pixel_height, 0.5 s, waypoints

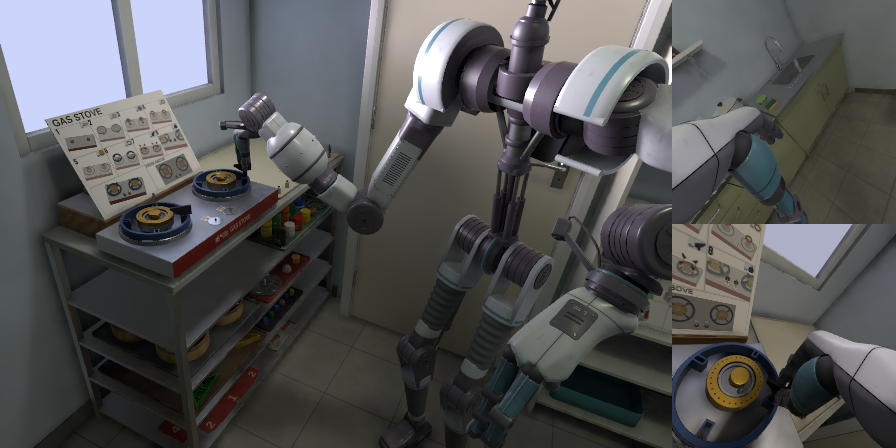R -263 605 1404, -1 100 5, -34 -6 94, 1, tips 21 46 153, 30 67 154, 6 68 154. L 268 463 377, 0 100 0, 82 0 58, 119, tips 22 14 152, 30 -130 154, 6 -130 154. Base. Camera 755, 4 50 86, 100 -7 0

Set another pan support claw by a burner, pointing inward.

R243166139500500500499t503519494i499486494m500494498 L520403292 B500500500
